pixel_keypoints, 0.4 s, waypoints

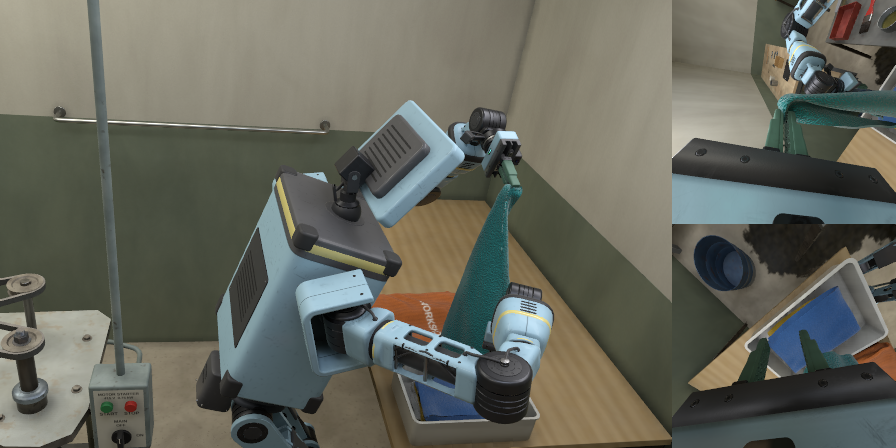R 380 349 1449, -12 88 47, -95 -24 22, 42. L 403 -89 1418, 13 78 -61, -17 63 76, 4. Base. Camera 1981, 11 -87 -47

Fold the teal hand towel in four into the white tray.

R674660500675728500648716500 L659385501673444499676436502 B508545500
